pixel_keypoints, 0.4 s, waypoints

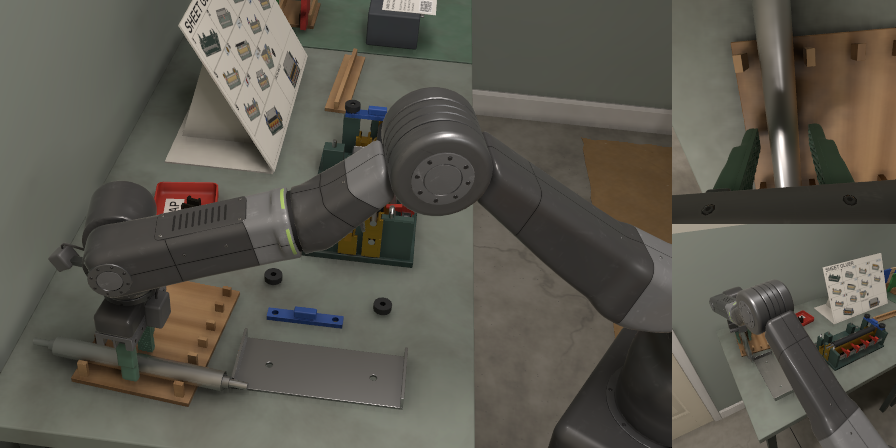R -256 172 1149, -5 78 63, 22 -60 77, 42. Base. Camera 901, 5 -78 -63

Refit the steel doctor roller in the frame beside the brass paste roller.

R294595499300705513306687486 B500500500
